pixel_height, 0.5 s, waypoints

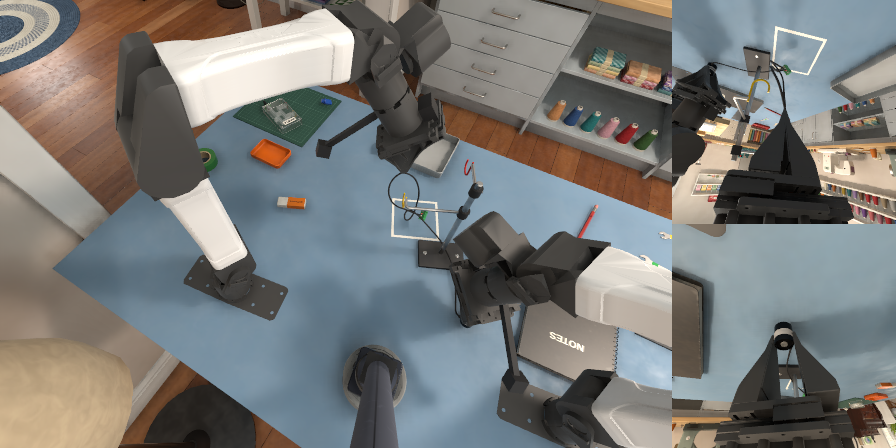R 239 605 178, -6 97 26, -98 0 -22, 23. L 115 456 395, 54 84 -7, 11 1 99, 0. Camera 631, 0 85 53, 100 0 0

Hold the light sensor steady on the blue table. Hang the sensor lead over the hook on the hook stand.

R471317026500499500499 L401167175501502500500
